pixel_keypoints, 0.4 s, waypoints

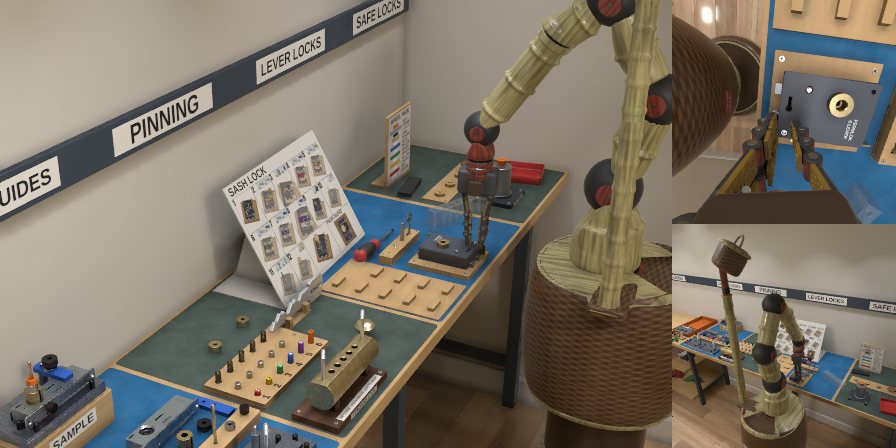R 335 32 2422, 0 90 43, -95 -13 28, 17. Base. Camera 1137, 0 -90 -43

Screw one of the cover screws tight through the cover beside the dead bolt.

R642449500644515507633521494 B500500500
